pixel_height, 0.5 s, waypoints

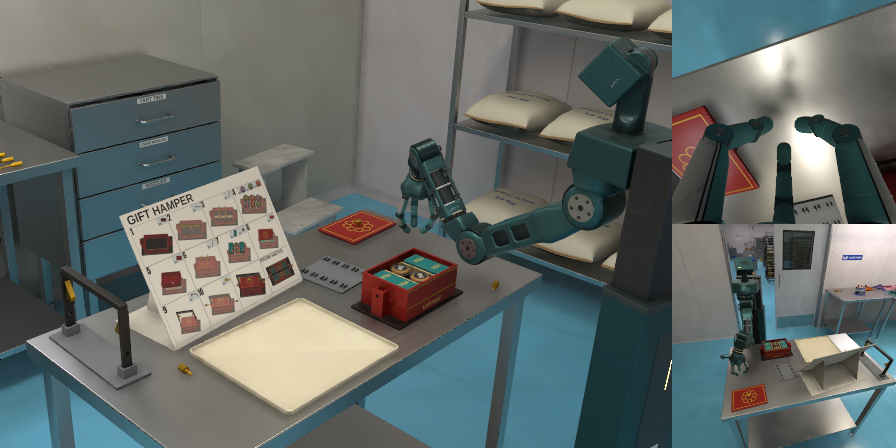R 248 885 2049, 0 100 0, 1 0 -100, 31, tips 0 -24 153, 20 12 152, -21 12 152. Base. Camera 936, 2 40 92, 100 -4 0

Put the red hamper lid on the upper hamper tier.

R373206076508455502501i500500500m500500500 B500500500
